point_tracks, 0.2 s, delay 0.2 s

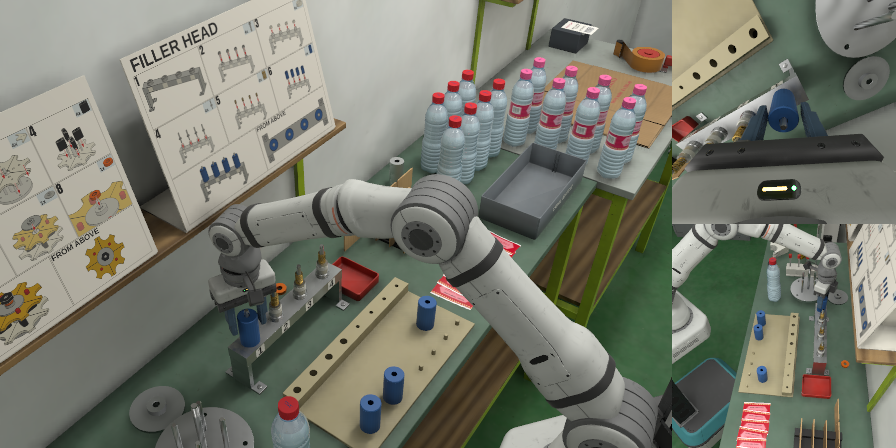R -166 185 1267, 1 78 63, -88 31 -37, 47. Base. Camera 1084, -1 -78 -63
0: (240.4, 274.6, 1.192)
1: (263.0, 314.7, 1.279)
2: (230.0, 327.6, 1.255)
base: (0.000, 0.000, 0.000)

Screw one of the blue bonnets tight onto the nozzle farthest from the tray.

0: (240.2, 274.5, 1.191)
1: (251.8, 317.0, 1.275)
2: (241.2, 325.2, 1.259)
